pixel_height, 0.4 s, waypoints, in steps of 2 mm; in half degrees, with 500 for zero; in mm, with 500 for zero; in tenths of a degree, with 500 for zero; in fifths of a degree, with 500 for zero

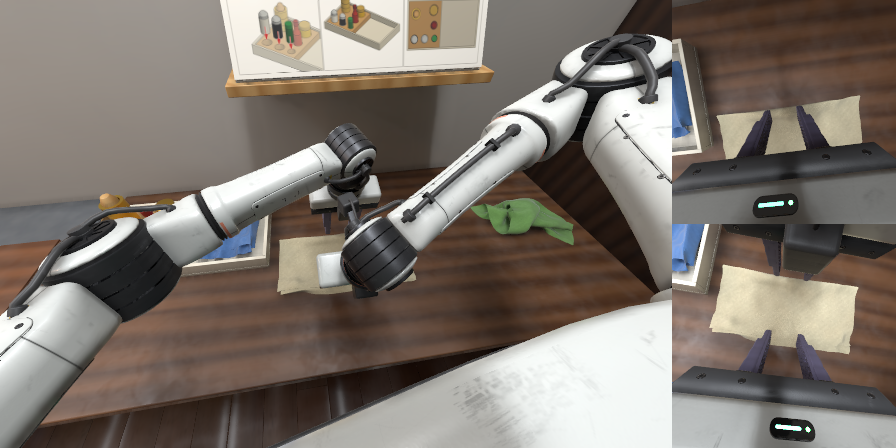R 29 445 253, -6 91 42, 99 -1 15, 47. L 8 444 383, -4 96 27, 99 0 15, 47. Base. Head -19 49. Camera 1302, 0 75 66, 100 0 0

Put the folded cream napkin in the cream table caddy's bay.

R348282412500499500500 L339234412497500499500 B500500500 E501500
